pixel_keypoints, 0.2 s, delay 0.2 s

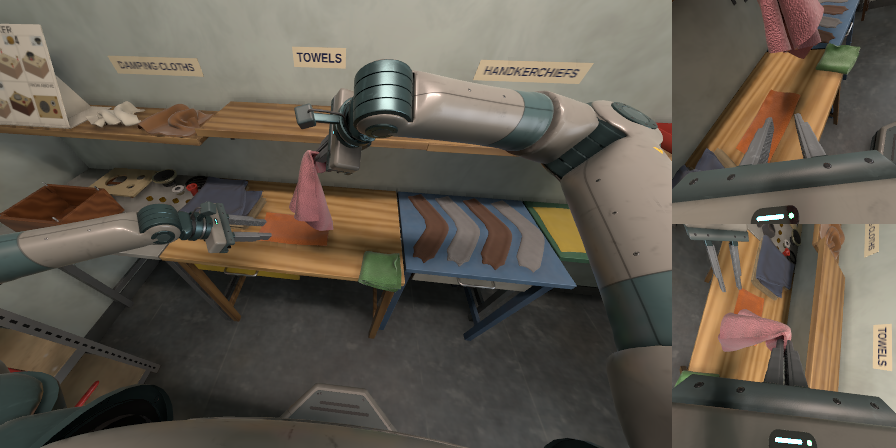R -35 -160 522, -36 -3 93, 8 -100 0, 4. L -221 17 686, 60 6 79, 44 81 -40, 39. Base. Camera 1487, 0 -67 -74

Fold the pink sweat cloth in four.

R504371500484402500485391500 L388504500
